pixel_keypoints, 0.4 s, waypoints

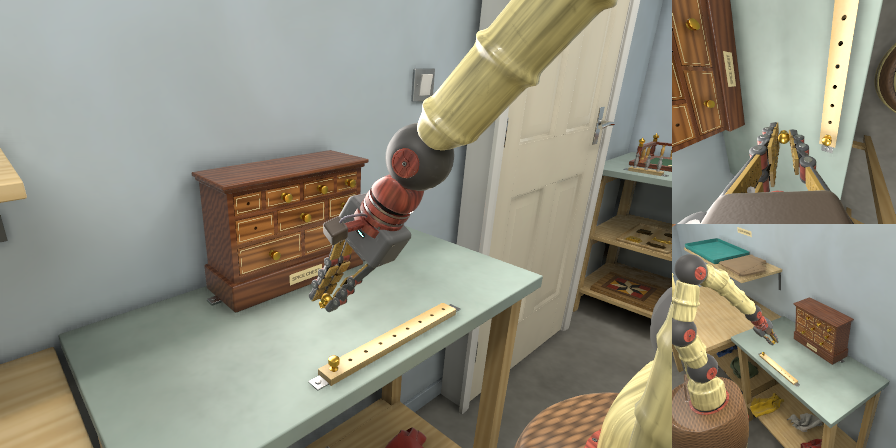R -10 112 703, -40 70 59, 59 69 -42, 16. Base. Camera 462, 0 -94 -35

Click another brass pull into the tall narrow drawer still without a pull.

R509523548459543549464567568
